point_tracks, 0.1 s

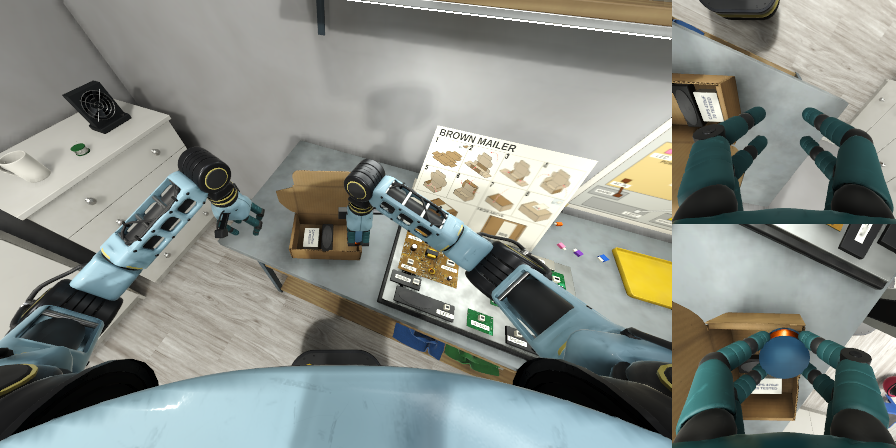R 58 32 647, 0 55 83, 0 83 -55, 28, tips 19 -21 130, 19 22 130, -19 23 130, -19 -22 130. L -246 5 614, 0 48 88, -100 0 0, 37, tips 18 27 131, 19 -27 131, -19 -27 131, -19 27 131. Base. Head 0 56. Camera 668, 0 -55 -83
0: (359.1, 209.0, 0.547)
1: (354.9, 227.3, 0.660)
2: (355.7, 241.5, 0.634)
3: (0.019, -0.021, 0.130)
4: (0.019, 0.022, 0.130)
5: (-0.019, 0.023, 0.130)
6: (-0.019, -0.022, 0.130)
10: (227.0, 199.8, 0.509)
11: (235.0, 224.8, 0.614)
12: (255.9, 224.8, 0.614)
13: (0.018, 0.027, 0.131)
14: (0.019, -0.027, 0.131)
15: (-0.019, -0.027, 0.131)
16: (-0.019, 0.027, 0.131)
base: (0.000, 0.000, 0.000)
head: (-0.002, 0.980)

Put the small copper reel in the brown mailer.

0: (359.8, 209.0, 0.546)
1: (355.4, 229.4, 0.655)
2: (356.0, 239.1, 0.637)
3: (0.018, -0.001, 0.122)
4: (0.021, -0.011, 0.114)
5: (-0.017, -0.011, 0.113)
6: (-0.017, 0.010, 0.114)
10: (227.4, 199.8, 0.508)
11: (235.3, 224.8, 0.614)
12: (256.2, 224.8, 0.614)
13: (0.018, 0.028, 0.131)
base: (0.016, 0.024, -0.017)
head: (-0.005, 0.979)
